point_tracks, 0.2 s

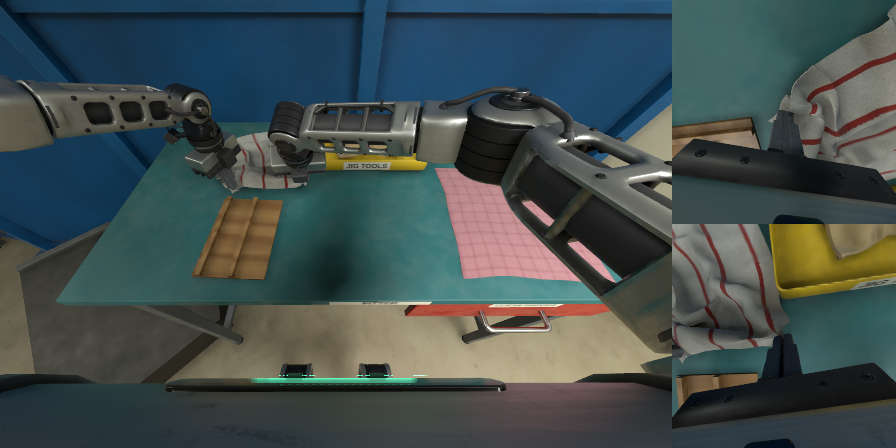R -81 -119 566, -4 17 98, 100 -8 5, 2. L -277 -106 593, 1 57 82, 40 -76 52, 0. Base. Head 0 55. Camera 1299, 0 -57 -82
0: (296.7, 153.3, 0.448)
1: (298.4, 176.3, 0.566)
2: (307.2, 175.7, 0.567)
10: (209.2, 144.1, 0.495)
11: (232.8, 180.5, 0.598)
12: (228.0, 185.5, 0.588)
base: (0.000, 0.000, 0.000)
head: (-0.002, 0.960)

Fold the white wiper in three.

0: (296.6, 153.4, 0.449)
1: (298.8, 176.2, 0.566)
2: (306.7, 175.7, 0.567)
10: (210.3, 146.1, 0.497)
11: (233.5, 182.2, 0.601)
12: (228.6, 187.2, 0.590)
base: (0.000, 0.000, -0.001)
